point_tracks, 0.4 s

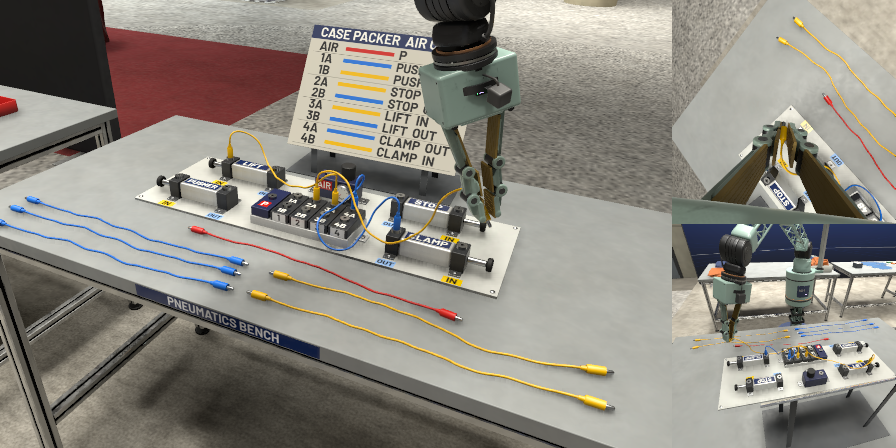R 244 -32 892, 25 84 49, -94 33 -8, 12. Camera 567, 3 -87 -49
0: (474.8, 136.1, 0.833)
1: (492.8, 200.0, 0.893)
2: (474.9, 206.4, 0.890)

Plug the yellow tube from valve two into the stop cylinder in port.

0: (471.6, 132.2, 0.831)
1: (480.4, 189.7, 0.911)
2: (468.4, 192.1, 0.913)
